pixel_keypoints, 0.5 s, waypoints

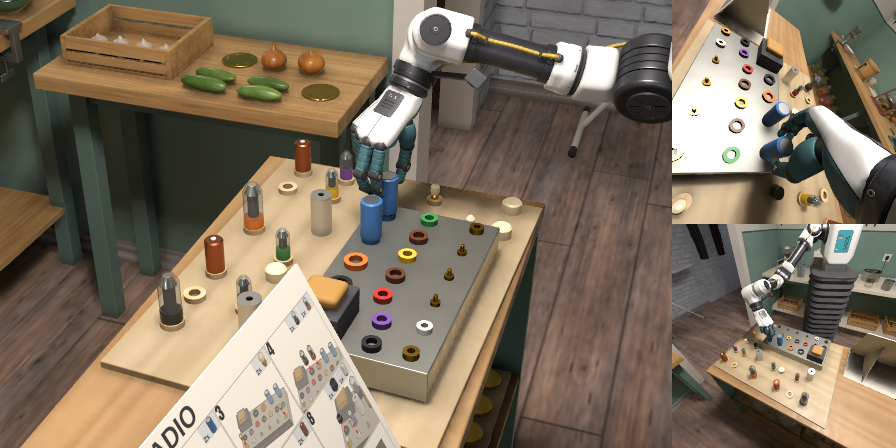R 77 -62 1521, 0 84 54, -71 39 -59, 36, tips 15 21 124, 23 72 126, 6 72 126, -10 41 66, -21 39 59. Base. Camera 882, 0 -85 -53

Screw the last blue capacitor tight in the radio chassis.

R551328500555426500544448498t500502500i500494499m500490499l500500500 B500500500
